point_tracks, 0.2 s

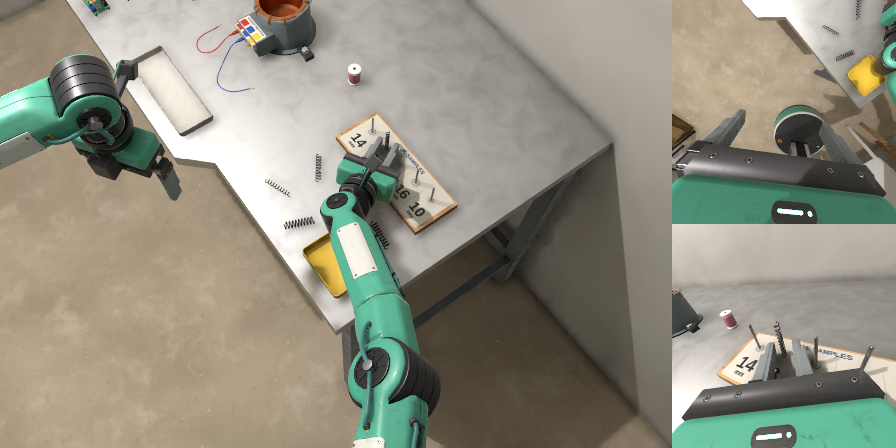R 100 -153 1279, 41 -68 61, 91 38 -19, 24. L -295 -68 963, 2 42 91, 93 32 -17, 110. Camera 1131, -2 -42 -91
0: (361.9, 184.9, 1.206)
1: (375.2, 141.9, 1.283)
2: (395.7, 149.8, 1.275)
10: (110.1, 133.6, 0.854)
11: (176.2, 191.1, 0.952)
12: (99.4, 164.6, 0.974)

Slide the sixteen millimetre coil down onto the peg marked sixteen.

0: (361.2, 185.1, 1.206)
1: (374.6, 142.1, 1.283)
2: (395.1, 150.0, 1.274)
10: (110.0, 133.7, 0.854)
11: (176.1, 191.2, 0.951)
12: (99.2, 164.7, 0.974)
